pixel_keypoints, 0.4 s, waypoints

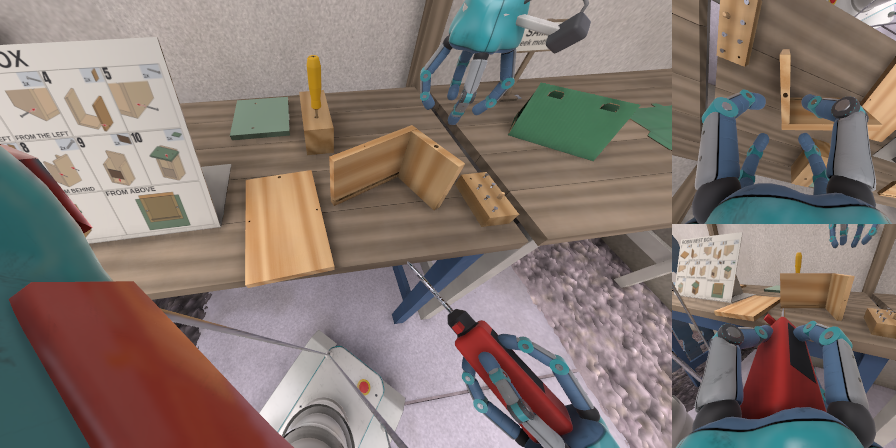R 185 156 268, -52 -70 49, 60 10 79, 34, tips 0 -24 122, 22 0 122, 0 23 122, -26 0 122. L 183 -186 346, 2 56 83, -26 81 -53, 56, tips 0 34 123, 35 0 123, 0 -35 123, -34 0 123. Base. Head 35 55. Camera 1224, 0 -57 -82

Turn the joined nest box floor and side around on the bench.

R763870495652703520654685476t500539468i453500451m500452451r550500450 L662158496618341493616301501t500501500i501500500m500500500r499500500 B499504455
